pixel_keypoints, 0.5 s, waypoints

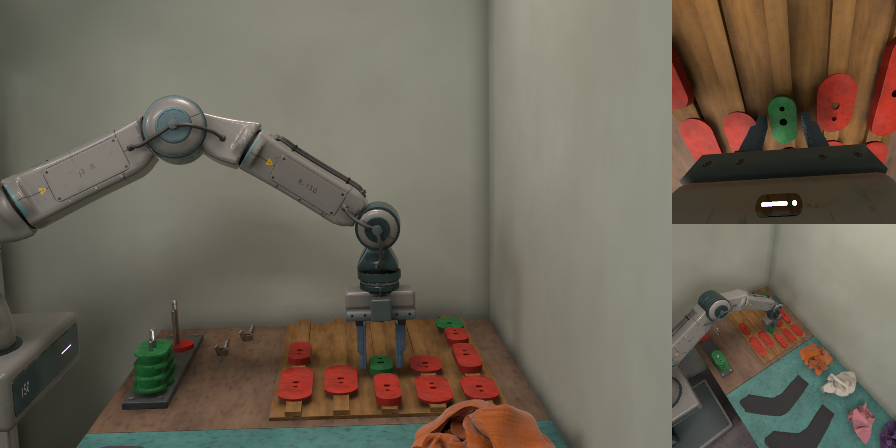R 74 222 1431, 3 99 17, 100 -3 -1, 48. Base. Camera 478, -3 -99 -16

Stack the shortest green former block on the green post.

R542592499529699499559698499 B500500500
